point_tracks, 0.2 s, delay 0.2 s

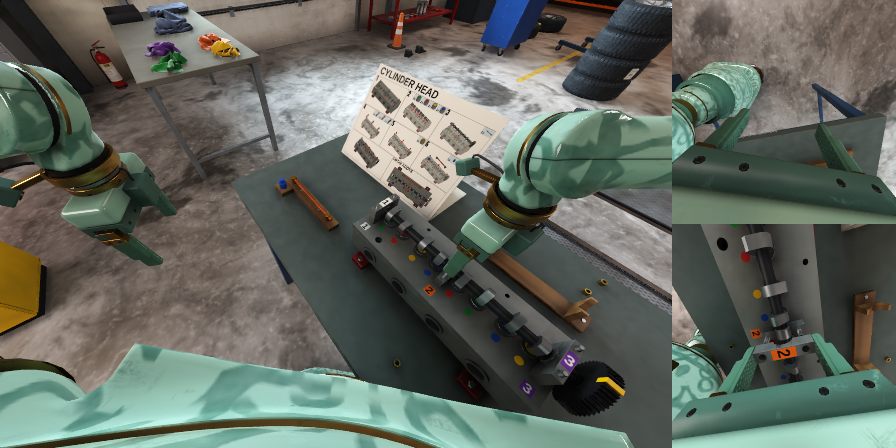R 229 56 391, 1 60 80, 81 -48 34, 75. L -298 15 380, 0 59 81, -19 -79 58, 92. Base. Camera 530, 0 -59 -80
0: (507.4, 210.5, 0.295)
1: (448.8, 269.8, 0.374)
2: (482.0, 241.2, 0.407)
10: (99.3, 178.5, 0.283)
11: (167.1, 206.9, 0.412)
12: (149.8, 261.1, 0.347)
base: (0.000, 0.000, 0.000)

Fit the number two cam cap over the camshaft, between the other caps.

0: (497.9, 218.1, 0.310)
1: (445.4, 271.9, 0.392)
2: (474.4, 247.0, 0.421)
10: (99.4, 178.4, 0.283)
11: (167.1, 206.9, 0.412)
12: (149.8, 261.0, 0.347)
